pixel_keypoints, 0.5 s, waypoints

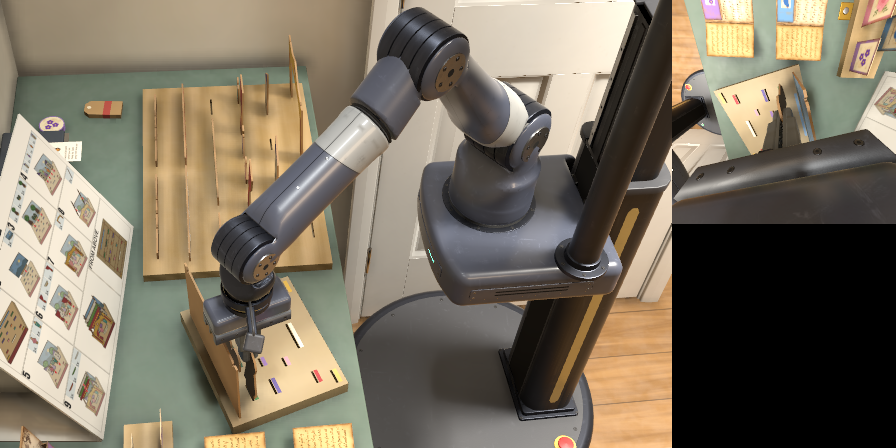R -126 181 1377, -6 67 74, -90 29 -33, 2. Base. Camera 1283, 6 -67 -74

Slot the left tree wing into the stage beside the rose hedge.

R411610503418683503407689504 B500500500
